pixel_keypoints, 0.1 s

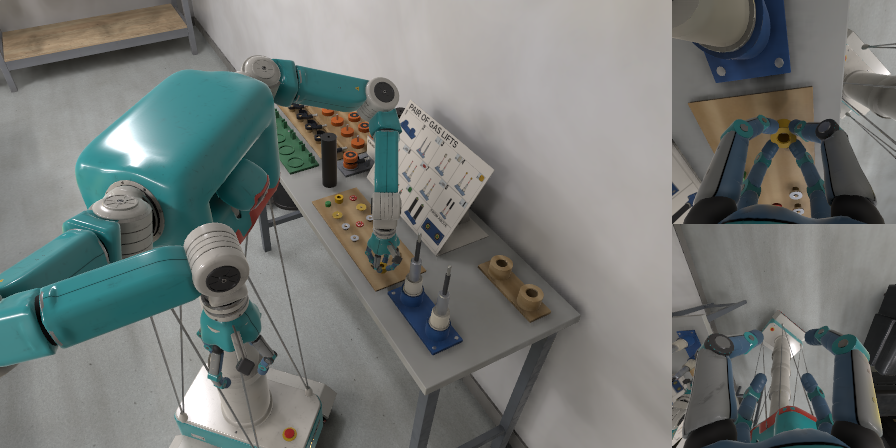R -144 201 794, 1 74 67, -92 -26 30, 62, tips 0 -38 123, 38 0 123, 0 38 123, -38 0 123. L 127 113 1470, 1 74 68, -44 61 -66, 21, tips 0 16 123, 17 0 122, 0 -18 123, -17 0 123. Base. Camera 1120, -1 -74 -67

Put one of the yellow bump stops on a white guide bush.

R391624500426713501381687499t500500500i500500500m500501500r500500500 L548500469543554474547544467t500489494i485500492m500517491r516500492 B500500500
